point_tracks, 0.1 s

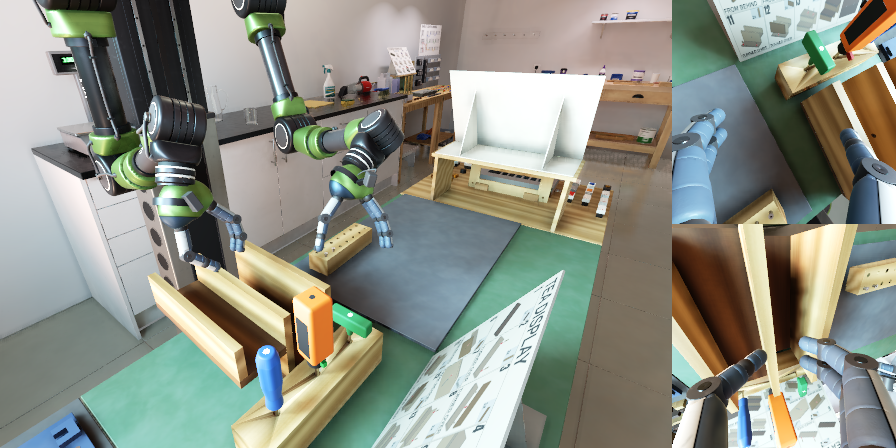R -201 54 638, 44 77 46, 58 -63 51, 35, tips 0 -27 146, 12 25 147, -12 24 147. L 35 36 696, 4 100 -4, -94 2 -34, 126, tips 0 72 146, 12 -71 147, -12 -71 146. Base. Camera 534, -1 -89 -46
0: (181.8, 199.3, 0.583)
1: (212.5, 263.0, 0.624)
2: (234.9, 242.6, 0.652)
3: (0.000, -0.027, 0.146)
4: (0.012, 0.025, 0.147)
5: (-0.012, 0.024, 0.147)
10: (350.4, 180.9, 0.700)
11: (317.5, 242.8, 0.671)
12: (385.8, 239.8, 0.721)
13: (0.000, 0.072, 0.146)
14: (0.012, -0.071, 0.147)
15: (-0.012, -0.071, 0.146)
base: (0.000, 0.000, 0.000)

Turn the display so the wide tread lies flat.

0: (210.0, 176.7, 0.619)
1: (230.5, 242.6, 0.642)
2: (253.0, 227.6, 0.674)
3: (0.000, -0.026, 0.146)
5: (-0.012, 0.025, 0.147)
10: (350.8, 181.7, 0.722)
11: (321.5, 242.7, 0.690)
12: (391.8, 236.7, 0.720)
